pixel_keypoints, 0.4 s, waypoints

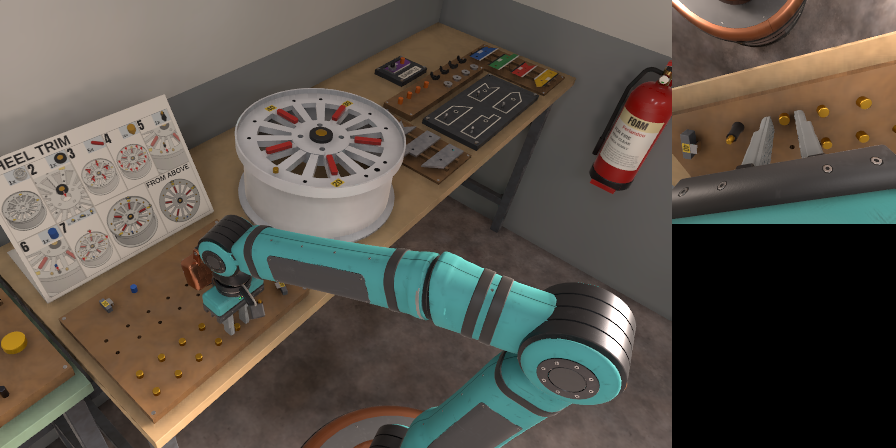R -197 196 1067, -8 71 70, -65 50 -58, 28. Base. Camera 919, 8 -71 -70

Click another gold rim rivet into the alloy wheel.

R397591503404642496397652511 B500500500
